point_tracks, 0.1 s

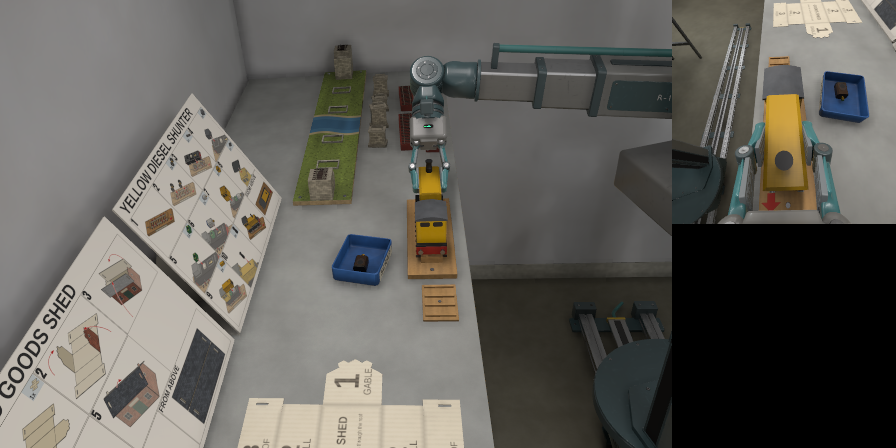R 181 -78 1225, -2 96 -28, -99 2 12, 39. Base. Camera 767, -9 -81 -58
0: (427.1, 126.2, 1.259)
1: (444.0, 182.5, 1.221)
2: (413.3, 183.3, 1.229)
base: (0.000, 0.000, 0.000)

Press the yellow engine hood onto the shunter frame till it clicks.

0: (427.3, 126.2, 1.258)
1: (442.5, 182.7, 1.221)
2: (415.1, 183.4, 1.228)
